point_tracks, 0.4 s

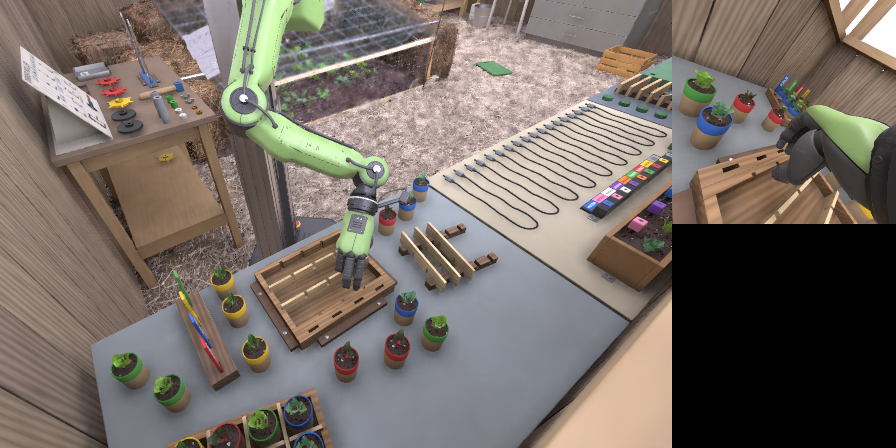R 39 114 722, -11 87 48, -26 44 -86, 26, tips 14 26 125, 24 68 126, 6 67 125, -10 40 66. Base. Camera 1485, -2 -72 -69
0: (361.5, 227.8, 0.665)
1: (355.7, 270.7, 0.742)
2: (351.0, 283.2, 0.703)
3: (0.014, 0.026, 0.125)
4: (0.024, 0.068, 0.126)
5: (0.006, 0.067, 0.125)
6: (-0.010, 0.040, 0.066)
base: (0.000, 0.000, 0.000)

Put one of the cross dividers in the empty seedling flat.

0: (361.6, 227.8, 0.665)
1: (355.8, 270.6, 0.742)
2: (351.1, 283.1, 0.703)
4: (0.024, 0.067, 0.126)
base: (0.000, 0.000, 0.009)
